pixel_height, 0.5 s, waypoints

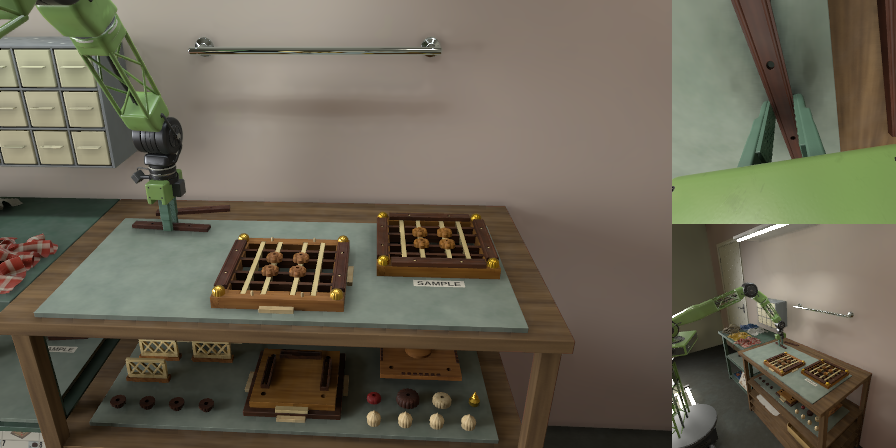R -420 610 1285, 0 100 0, 14 0 99, 24. Base. Camera 625, 0 42 91, 100 1 0

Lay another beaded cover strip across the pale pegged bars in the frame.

R179215069500499500476 B500500500
